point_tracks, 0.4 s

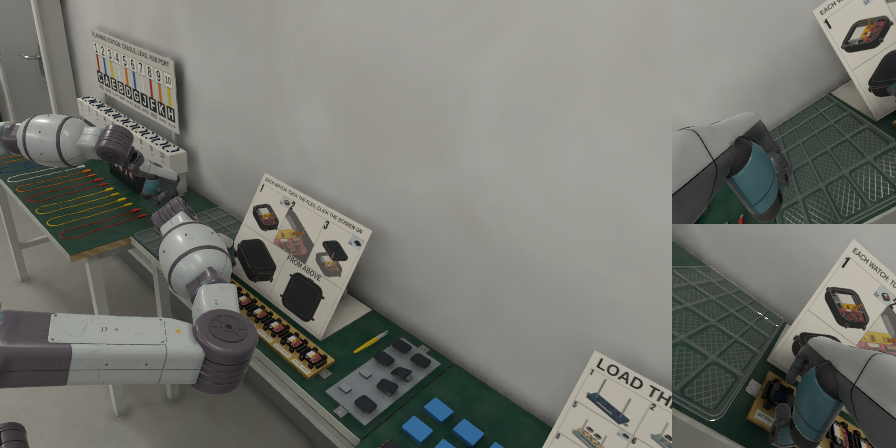R -336 142 1424, -6 89 46, 72 -29 64, 22, tips 24 29 133, 25 87 136, 8 54 92. L -522 -50 1554, -8 87 48, -70 30 -64, 0, tips 30 -54 100, 26 -60 154, 8 -54 93. Base. Camera 868, 8 -87 -49
0: (212.8, 236.4, 1.368)
1: (208.6, 276.4, 1.410)
2: (221.5, 271.2, 1.437)
3: (0.024, 0.029, 0.133)
4: (0.025, 0.087, 0.136)
5: (0.008, 0.054, 0.092)
10: (160.7, 170.6, 1.496)
11: (161.2, 207.7, 1.547)
12: (167.2, 205.9, 1.560)
13: (0.030, -0.054, 0.100)
14: (0.026, -0.060, 0.154)
15: (0.008, -0.054, 0.093)
base: (0.000, 0.000, 0.000)

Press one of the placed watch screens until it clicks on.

0: (207.2, 239.2, 1.352)
1: (203.1, 279.7, 1.394)
2: (216.3, 274.3, 1.421)
3: (0.024, 0.028, 0.133)
4: (0.025, 0.087, 0.135)
5: (0.008, 0.054, 0.093)
10: (160.6, 170.6, 1.495)
11: (161.2, 207.7, 1.547)
12: (167.2, 205.9, 1.560)
13: (0.030, -0.055, 0.100)
14: (0.026, -0.059, 0.154)
